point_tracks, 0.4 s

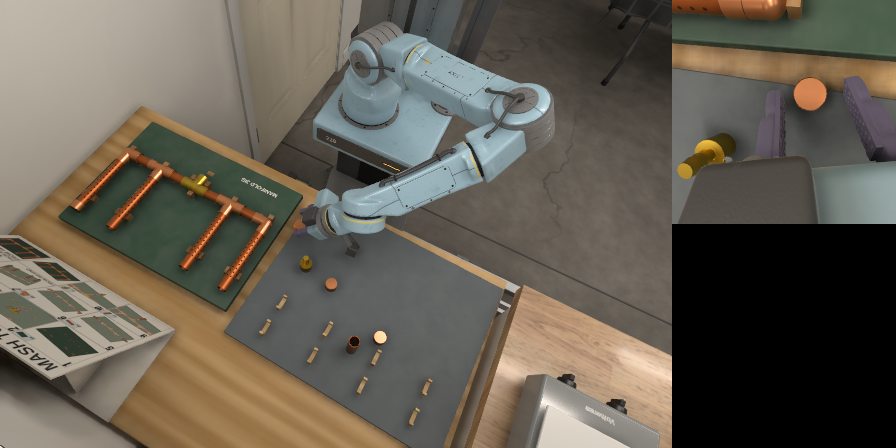R -80 16 951, -69 21 69, 20 -86 47, 45. Base. Camera 883, 7 -47 -88
0: (336.5, 218.0, 0.868)
1: (295.5, 242.8, 0.936)
2: (302.5, 217.6, 0.966)
base: (0.000, 0.000, 0.000)

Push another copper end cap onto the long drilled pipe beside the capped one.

0: (336.9, 217.9, 0.879)
1: (296.4, 242.5, 0.947)
2: (303.3, 217.5, 0.977)
